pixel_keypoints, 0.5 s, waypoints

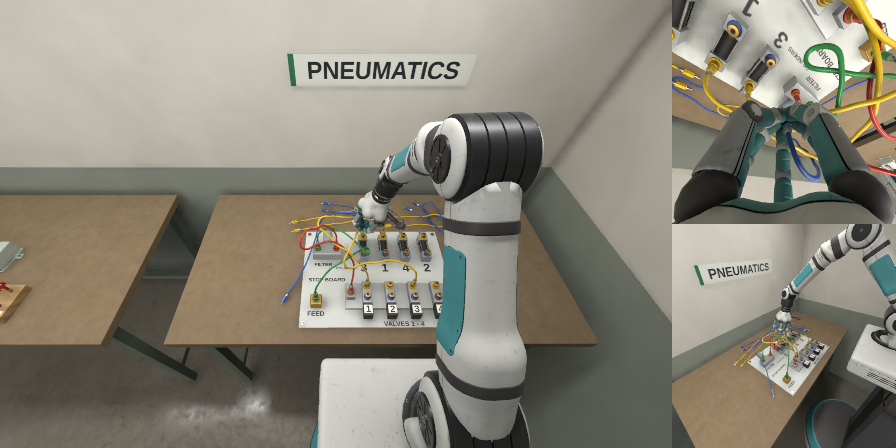R 95 6 933, -24 57 78, -95 -29 -9, 9, tips 0 -8 143, 10 -2 145, 10 11 145, -10 11 145, -10 -2 145. Base. Camera 933, 0 -64 -77

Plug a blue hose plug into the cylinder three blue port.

R542497578532526570527524571t500507496i483505488m488487490r511488491l517505488 B500500500
